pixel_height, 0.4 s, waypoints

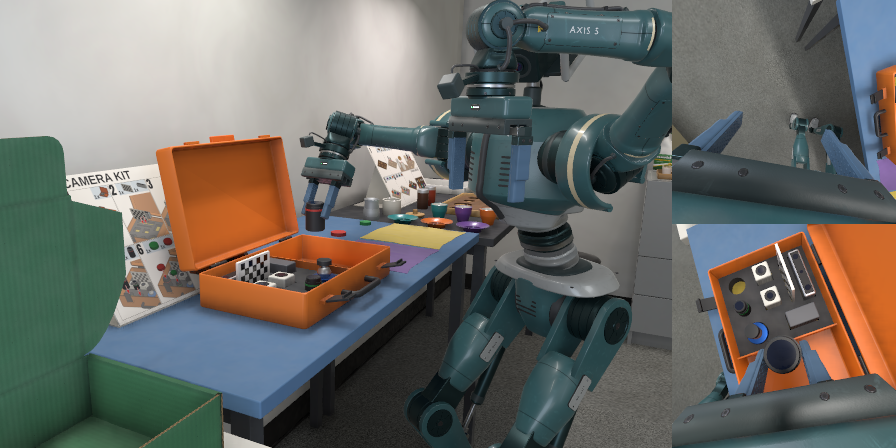R -42 251 1284, -27 88 -38, -82 -1 58, 43. L 205 118 796, 0 100 0, -46 0 89, 110. Base. Camera 417, 0 21 98, 100 -1 0

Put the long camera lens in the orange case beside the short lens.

R305233152499488500493 L483186299500500500500 B500500500
